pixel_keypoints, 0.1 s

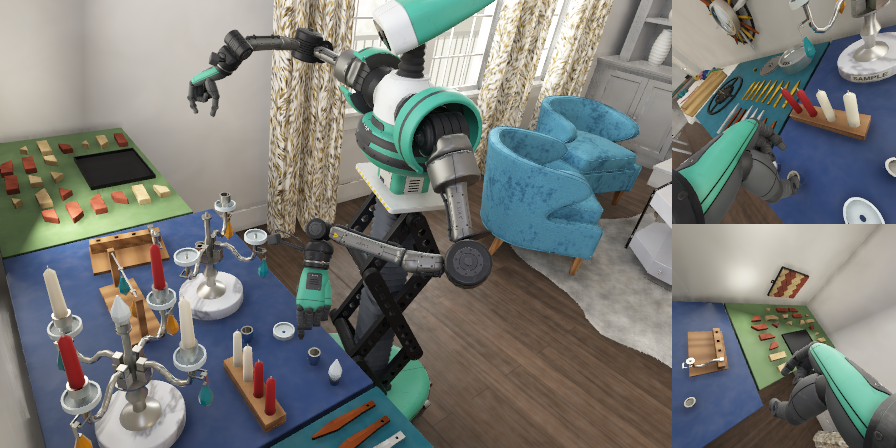R -389 -334 1380, -10 87 48, -95 -22 20, 24, tips 15 20 124, 15 74 125, 6 44 74, -10 41 66, -22 40 59. L -78 231 1075, -15 83 53, -1 -54 84, 28, tips 15 -17 124, 15 -77 126, 6 -43 74, -10 -40 66, -21 -39 59. Base. Camera 891, 9 -85 -52

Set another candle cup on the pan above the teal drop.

R367267499374331500363328499t500500500i500500500m500500499l501500499 L479609524474658518476677525t500500500m499500500r500500500l500500500 B500500500
